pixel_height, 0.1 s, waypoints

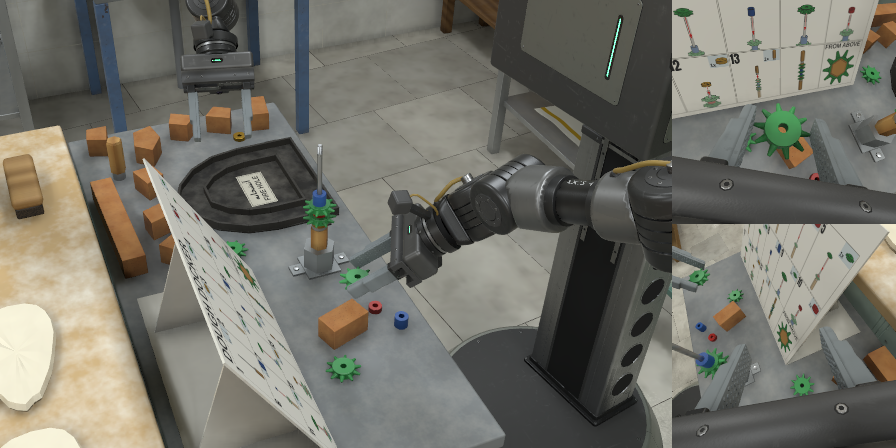R -162 738 1152, 11 64 -76, -99 0 -14, 66. L 47 835 936, -77 64 6, 7 0 100, 52. Base. Camera 985, 1 62 78, 100 -2 0

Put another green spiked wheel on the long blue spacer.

R222130247 L354249175500502500489 B500500500
